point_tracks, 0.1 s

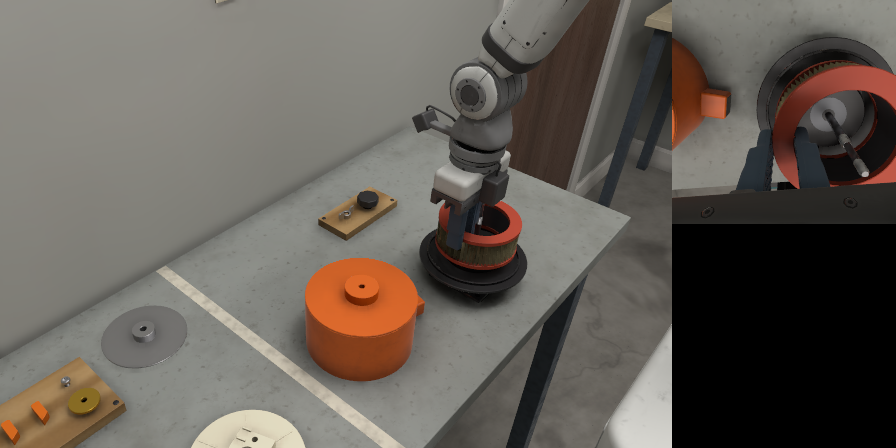R 174 15 857, -2 80 60, 68 -43 60, 18. Base. Camera 632, 1 -80 -60
0: (473.4, 160.1, 0.785)
1: (452.1, 240.1, 0.846)
2: (467.1, 228.1, 0.868)
base: (0.000, 0.000, 0.000)

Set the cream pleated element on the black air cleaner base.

0: (472.7, 162.9, 0.787)
1: (452.4, 241.8, 0.850)
2: (465.8, 231.1, 0.870)
